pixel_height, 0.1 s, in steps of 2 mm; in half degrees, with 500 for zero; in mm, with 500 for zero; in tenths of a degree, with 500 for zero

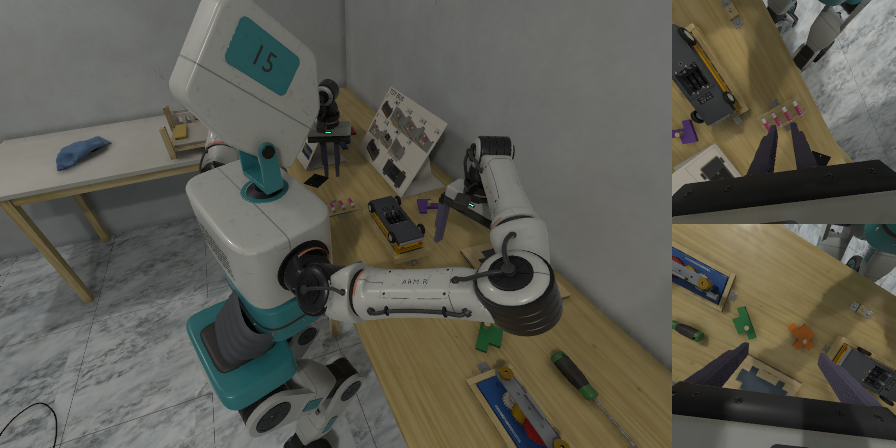R 272 571 557, 0 100 0, -61 -1 79, 128. L -39 583 955, 1 100 0, -100 1 5, 25. Base. Camera 1506, -3 65 76, 100 5 0

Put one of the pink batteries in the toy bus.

R463252467500500500500 L323183440499473501500 B500500500
